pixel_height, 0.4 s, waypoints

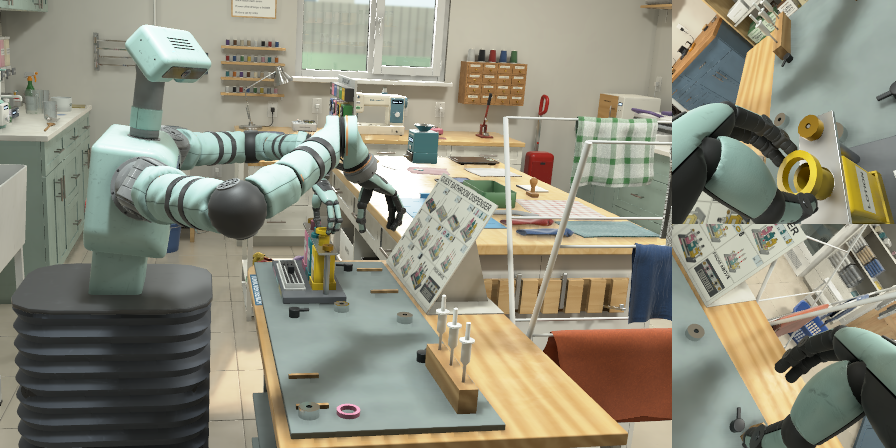R 96 357 1457, 0 100 0, 87 0 49, 52, tips 13 7 104, 20 71 105, 5 72 105. L -7 452 1801, 0 100 1, -63 -1 77, 34, tips 12 -15 104, 20 -62 105, 5 -62 105. Base. Camera 631, 1 24 97, 100 -5 0

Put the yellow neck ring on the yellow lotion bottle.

R377225274500500500501t500500500i500500500m500500500 L324229173500500500485t501492499i499505499m500503499 B500500500
